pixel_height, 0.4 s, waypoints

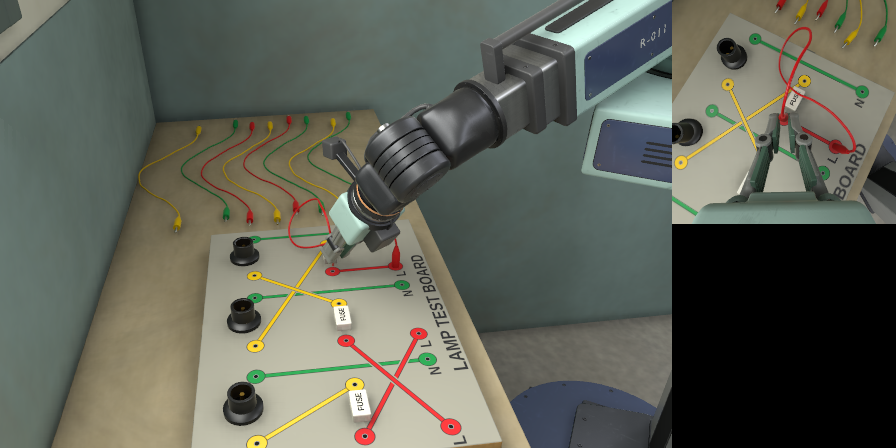R -7 482 700, -34 82 46, 80 0 60, 10. Base. Camera 528, -1 53 85, 100 2 0

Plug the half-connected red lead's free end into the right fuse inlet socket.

R336250042499500500490 B500500500
